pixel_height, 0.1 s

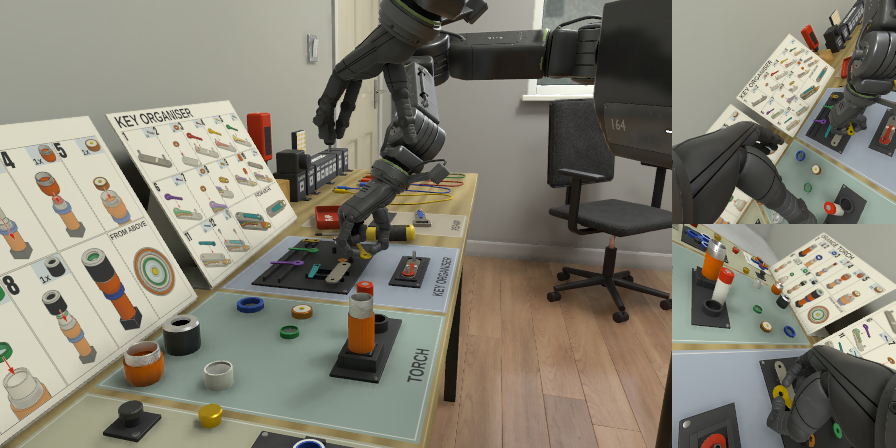R 38 269 769, 1 100 -2, -92 0 -39, 7, tips 15 24 91, 15 52 92, 6 37 56, -8 35 50, -18 34 45. L 39 65 611, 0 100 0, 80 0 -59, 81, tips 13 10 103, 18 -89 104, 3 -90 105, -11 -90 102, -24 -88 86. Base. Camera 307, 0 27 96, 100 1 0

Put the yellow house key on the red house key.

R389255039499538500493t501504498i500496498m500500500r500499501l500500500 L370132242 B500500500
